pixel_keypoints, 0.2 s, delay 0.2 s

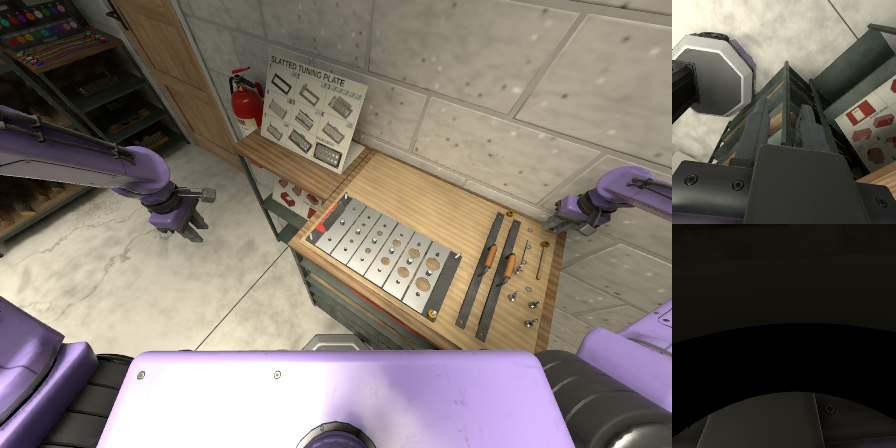R 664 10 690, 5 45 89, 89 38 -24, 19. L -354 21 577, 0 54 84, 4 -84 53, 28. Base. Head 0 58. Camera 631, 0 -53 -85

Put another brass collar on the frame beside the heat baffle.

R714459494677489492687493499 L333468500 B500500500
